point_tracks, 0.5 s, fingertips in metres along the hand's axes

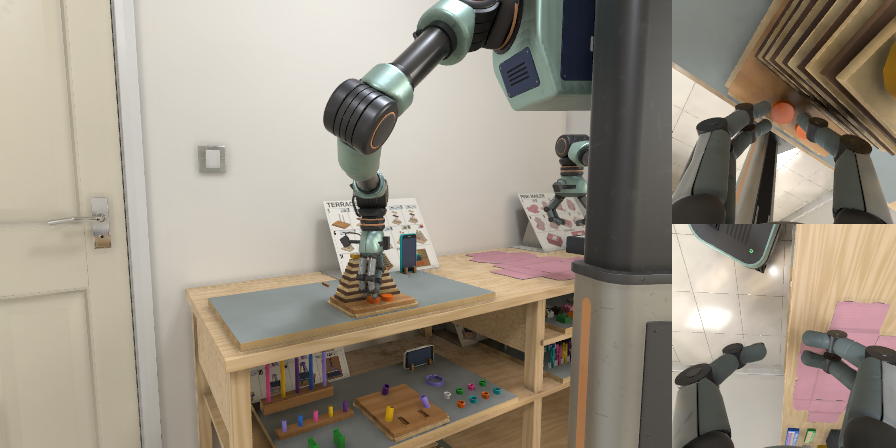R 699 5 1177, 2 99 10, -55 -7 83, 35, tips 0 -26 130, 12 26 131, -12 25 131. L 91 160 963, 2 99 10, 44 -10 89, 27, tips 0 23 145, 12 -22 147, -12 -21 147. Base. Camera 326, -2 -99 -10
0: (570.2, 184.3, 1.165)
1: (578.2, 225.3, 1.155)
2: (559.1, 223.9, 1.200)
3 thumb: (0.000, -0.026, 0.130)
4 index: (0.012, 0.026, 0.131)
5 middle: (-0.012, 0.025, 0.131)
10: (371.7, 239.9, 0.951)
11: (375.4, 286.1, 0.984)
12: (368.5, 290.8, 0.942)
13 thumb: (0.000, 0.023, 0.145)
14 index: (0.012, -0.022, 0.147)
15 middle: (-0.012, -0.021, 0.147)
base: (0.000, 0.000, 0.000)

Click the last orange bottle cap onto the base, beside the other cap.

0: (570.2, 184.4, 1.165)
1: (578.2, 225.3, 1.155)
2: (559.1, 223.9, 1.200)
4 index: (0.012, 0.025, 0.131)
10: (371.7, 239.9, 0.951)
11: (374.1, 287.0, 0.976)
12: (369.9, 289.9, 0.950)
13 thumb: (0.000, 0.013, 0.145)
14 index: (0.012, -0.013, 0.147)
15 middle: (-0.012, -0.010, 0.147)
